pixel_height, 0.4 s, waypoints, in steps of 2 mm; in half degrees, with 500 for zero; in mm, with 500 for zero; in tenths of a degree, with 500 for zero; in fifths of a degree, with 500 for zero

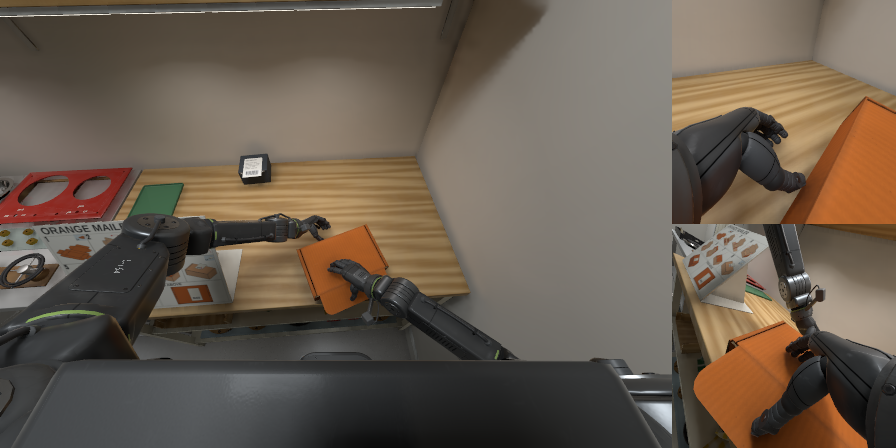R 16 650 226, -37 93 9, -61 -31 73, 81, tips 14 -15 101, 17 92 102, 4 93 103, -11 93 100, -24 91 83. L -36 680 417, 65 74 -16, -15 -9 -99, 52, tips 12 -7 104, 18 -72 105, 3 -71 105, -10 -73 102, -23 -74 91. Base. Head 0 56. Camera 1590, 0 83 56, 100 0 0

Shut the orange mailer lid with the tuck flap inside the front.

R342286459545500536500t499502501m499499501r500500500l500500500 L325232455500500500501t500500500i500500500m500500500l500500500 B500500500
